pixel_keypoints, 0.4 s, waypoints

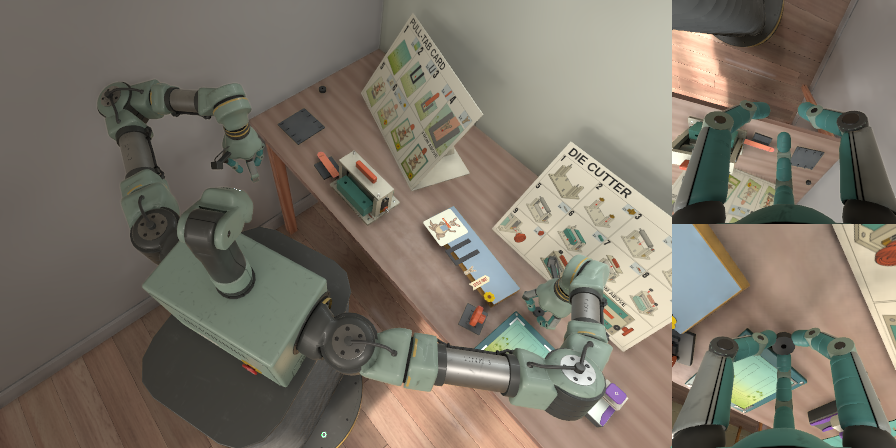R 529 227 1099, 1 49 87, 84 46 -27, 21, tips 0 -18 146, 16 9 146, -16 9 146. L -229 -146 1127, 1 49 87, -100 -4 4, 38, tips 0 27 147, 23 -13 147, -24 -14 146. Base. Camera 1110, -1 -49 -87

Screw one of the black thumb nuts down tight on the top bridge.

R726587460700609462710618466t500508497i490494495m510494495 L404373500401416500425418500t500500499i500500500m500500500 B500500500
